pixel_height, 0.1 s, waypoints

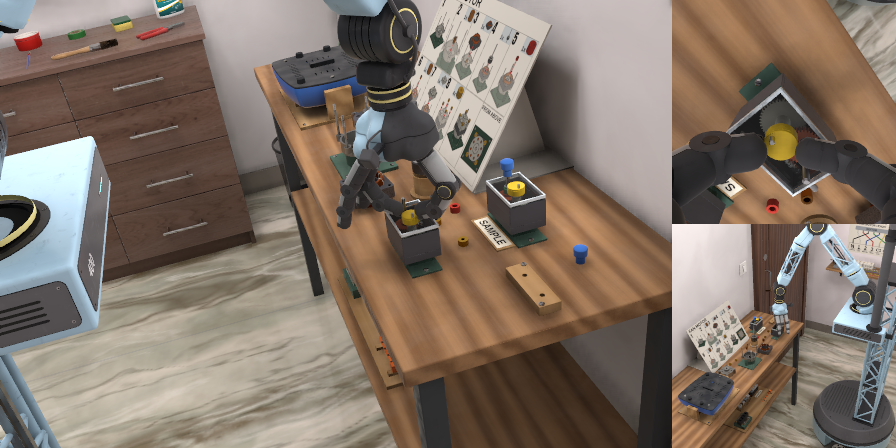R 21 532 890, 2 100 -1, -87 3 49, 19, tips 0 -24 158, 30 96 176, 0 18 160, -30 94 176. Camera 615, -8 51 86, 99 16 0

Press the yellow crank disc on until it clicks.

R408212084500500500509t500495500i500515492m500507500r500516492
